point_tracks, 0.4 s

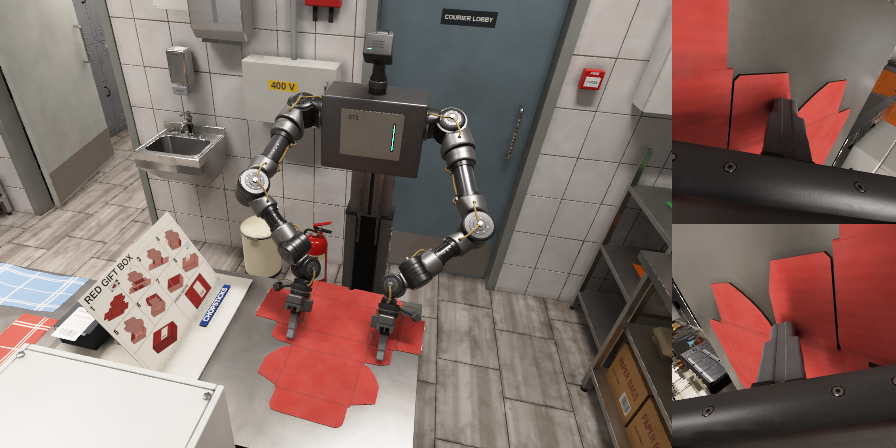R -139 339 1322, -21 97 -14, 17 18 97, 0. L 131 389 1265, -20 97 -15, -16 -18 -97, 0. Base. Camera 1930, 4 -82 -57
0: (298.6, 294.3, 1.339)
1: (288.9, 333.0, 1.313)
2: (290.7, 332.6, 1.332)
10: (386.9, 314.2, 1.283)
11: (379.1, 355.2, 1.256)
12: (379.6, 354.4, 1.275)
base: (0.000, 0.000, 0.000)

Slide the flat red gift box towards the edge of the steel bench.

0: (300.8, 294.2, 1.343)
1: (293.2, 333.2, 1.317)
2: (294.6, 332.6, 1.336)
10: (389.6, 309.8, 1.302)
11: (383.8, 350.5, 1.275)
12: (383.9, 349.6, 1.296)
